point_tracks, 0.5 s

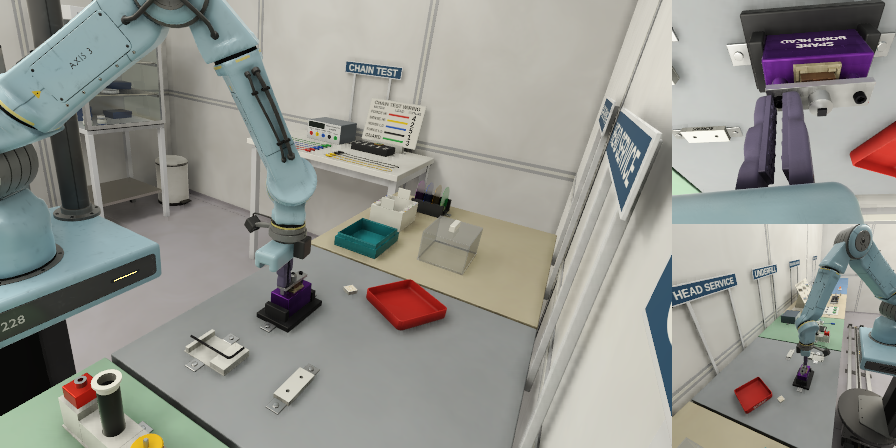R -99 104 770, -10 92 39, 38 -32 86, 6. Camera 498, 10 -91 -39
0: (287.4, 219.9, 0.724)
1: (280.6, 279.8, 0.759)
2: (287.3, 273.9, 0.782)

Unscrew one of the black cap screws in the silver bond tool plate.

0: (285.2, 219.8, 0.723)
1: (284.7, 279.2, 0.762)
2: (279.3, 274.4, 0.777)
